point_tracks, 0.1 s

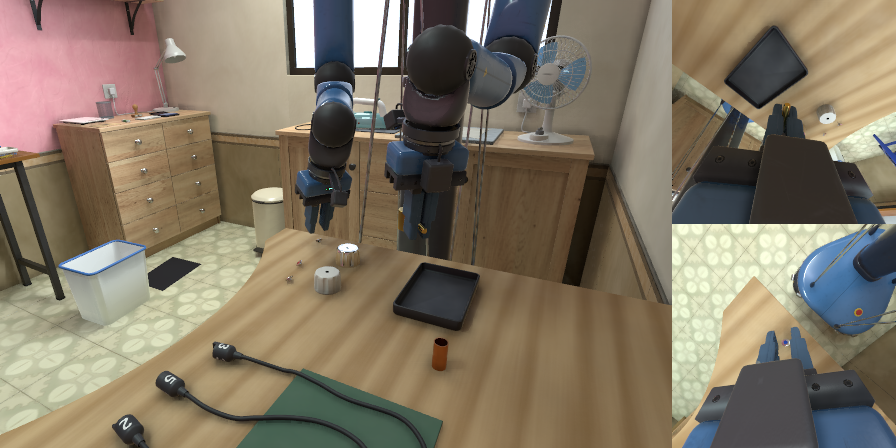R -38 -1 823, -15 75 65, 88 -19 43, 21. L 116 5 575, -2 86 51, -98 9 -18, 8. Camera 348, -2 -93 -38
0: (324.2, 174.2, 0.746)
1: (307.1, 224.6, 0.815)
2: (325.1, 220.8, 0.832)
10: (427.0, 146.1, 0.514)
11: (406.6, 227.3, 0.573)
12: (425.0, 225.5, 0.578)

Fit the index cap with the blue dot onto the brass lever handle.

0: (323.4, 181.9, 0.751)
1: (306.7, 231.2, 0.820)
2: (324.8, 227.5, 0.837)
10: (427.0, 146.3, 0.514)
11: (409.2, 227.0, 0.574)
12: (422.5, 225.7, 0.578)
